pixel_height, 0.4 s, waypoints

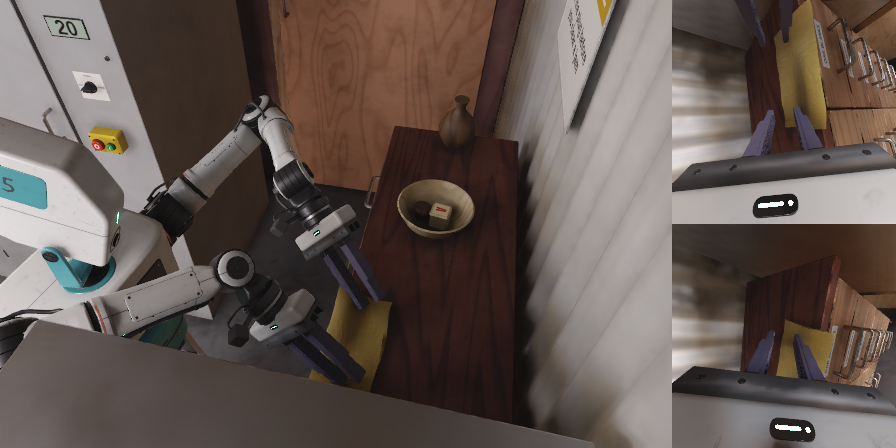R 0 799 404, 68 63 -36, -62 77 16, 36. L 42 800 559, 53 57 -63, -62 77 17, 36. Camera 836, -2 73 68, 100 2 0

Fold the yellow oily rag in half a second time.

R352375043501500501500 L374296041500500501501
